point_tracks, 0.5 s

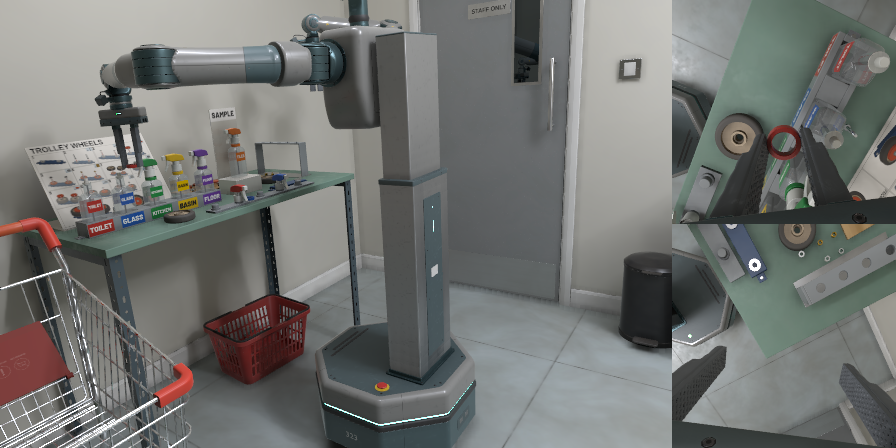R -83 -579 2152, 7 96 26, -27 -24 93, 125. L -627 -187 1552, 8 96 27, -99 6 10, 36. Base. Camera 1222, -8 -96 -26
0: (313.2, 58.0, 2.121)
1: (319.8, 87.1, 2.084)
2: (311.7, 87.7, 2.220)
10: (123.7, 122.9, 1.519)
11: (122.8, 163.0, 1.555)
12: (140.1, 161.7, 1.549)
base: (0.000, 0.000, 0.000)

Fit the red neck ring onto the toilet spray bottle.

0: (313.1, 58.0, 2.121)
1: (319.7, 87.2, 2.084)
2: (311.7, 87.7, 2.220)
10: (76.0, 128.3, 1.469)
11: (76.4, 169.6, 1.503)
12: (92.5, 168.6, 1.498)
base: (0.000, 0.000, 0.001)
